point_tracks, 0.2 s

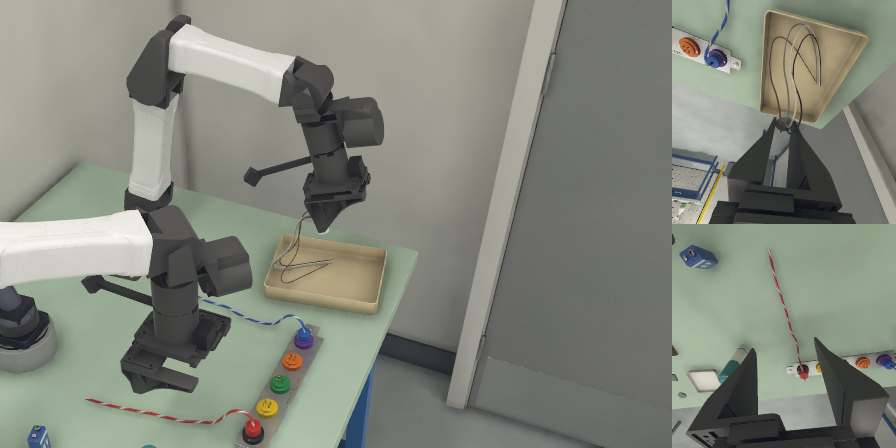R -257 198 1077, -9 77 63, 30 -58 76, 75. L -24 -2 1309, 23 81 54, 18 -58 80, 21. Camera 955, 5 -78 -62
0: (144.1, 304.3, 1.002)
1: (132.9, 391.1, 1.041)
2: (165.9, 341.7, 1.113)
10: (302.4, 161.0, 1.245)
11: (323.0, 214.8, 1.326)
12: (318.3, 228.8, 1.293)

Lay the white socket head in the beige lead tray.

10: (315.1, 180.2, 1.256)
11: (329.4, 233.3, 1.338)
12: (325.5, 246.1, 1.309)
